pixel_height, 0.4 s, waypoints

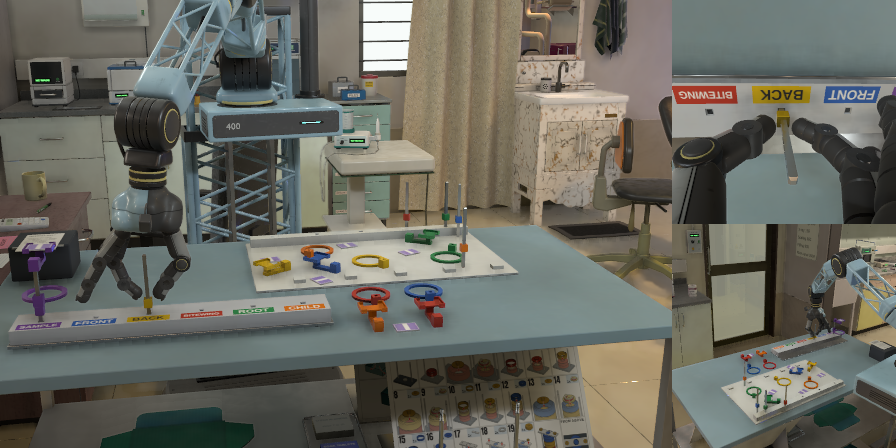R -323 444 1207, -8 100 -1, -99 -8 -14, 16, tips 0 -21 175, 30 100 175, 0 18 177, -30 100 175. Base. Camera 524, 0 27 96, 100 1 0

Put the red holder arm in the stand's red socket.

R146243155500499500513t500493500i500520486m500507501r500520486
